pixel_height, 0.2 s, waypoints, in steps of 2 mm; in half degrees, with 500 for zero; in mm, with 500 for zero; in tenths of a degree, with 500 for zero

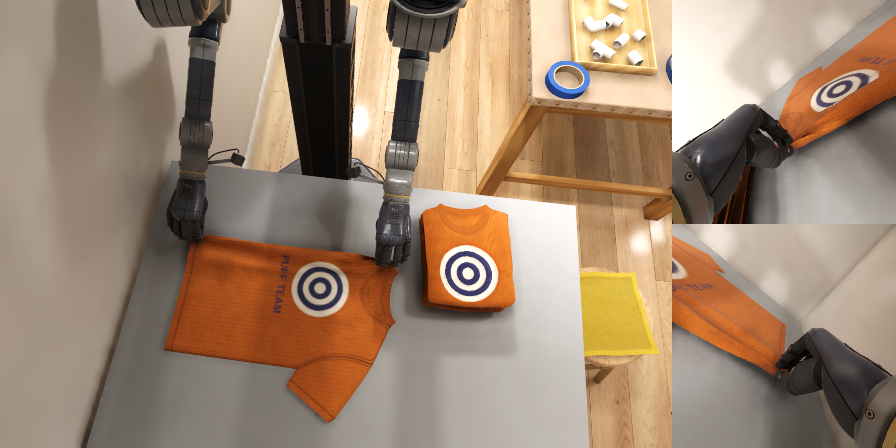R -337 1084 428, -6 91 -42, -12 -42 -90, 2, tips 14 38 124, 20 54 126, 4 55 125, -13 56 123, -30 57 111. L 92 1084 370, -6 91 -42, 12 42 90, 1, tips 16 -40 124, 21 -56 127, 6 -56 126, -14 -57 123, -30 -58 111. Base. Camera 1890, -1 92 39, 100 1 0

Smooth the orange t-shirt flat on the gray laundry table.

R198232404501500499544t501476501i501523500m501521500r500523499l501519499 L381255404500500500544t499527500i500478498m498482499r501483499l501482499
